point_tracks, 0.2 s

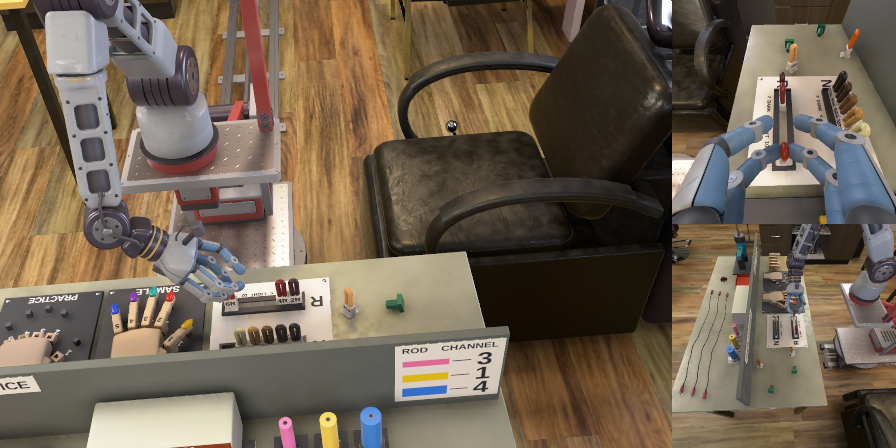R -190 107 1349, 77 44 46, 5 67 -74, 21, tips 18 -18 147, 18 18 146, -18 10 144, -18 -9 144. Camera 1077, -5 -72 -69
0: (173.9, 253.5, 1.293)
1: (231.5, 273.2, 1.364)
2: (230.4, 289.5, 1.334)
3: (0.018, -0.018, 0.147)
4: (0.018, 0.018, 0.146)
5: (-0.018, 0.010, 0.144)
6: (-0.018, -0.009, 0.144)

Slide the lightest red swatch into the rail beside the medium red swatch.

0: (174.5, 255.7, 1.297)
1: (231.9, 275.1, 1.368)
2: (230.8, 291.6, 1.337)
4: (0.018, 0.019, 0.146)
5: (-0.018, -0.002, 0.139)
6: (-0.018, 0.002, 0.138)
